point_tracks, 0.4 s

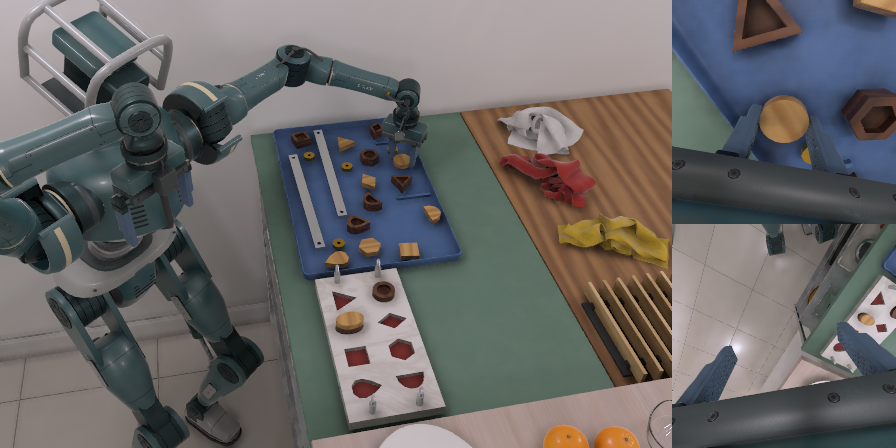R -286 -10 1182, 0 73 68, 61 -54 58, 110. L 181 -177 1979, 0 73 69, -88 -33 34, 48. Base. Camera 1239, 0 -73 -68
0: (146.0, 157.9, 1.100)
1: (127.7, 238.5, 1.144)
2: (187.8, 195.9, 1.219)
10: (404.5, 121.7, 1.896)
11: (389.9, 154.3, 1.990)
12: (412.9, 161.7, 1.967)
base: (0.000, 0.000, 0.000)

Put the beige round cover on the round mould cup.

0: (146.1, 157.8, 1.100)
1: (127.8, 238.4, 1.144)
2: (187.9, 195.8, 1.220)
10: (405.3, 111.6, 1.863)
11: (392.0, 145.8, 1.955)
12: (412.1, 152.2, 1.936)
